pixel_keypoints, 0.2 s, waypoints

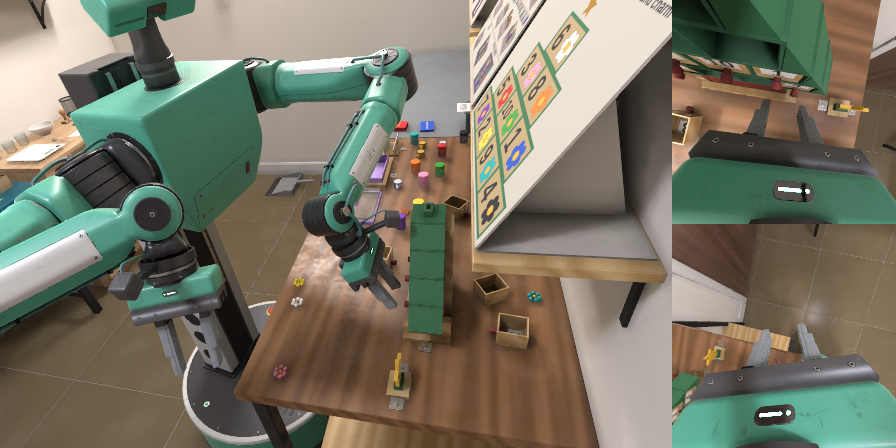R -187 184 560, 20 96 20, -98 21 -3, 40. L 108 133 802, 58 71 39, -24 61 -75, 41. Base. Camera 697, -14 -79 -59

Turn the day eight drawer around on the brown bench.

R337578500 L522517547546606541554561559 B500500500
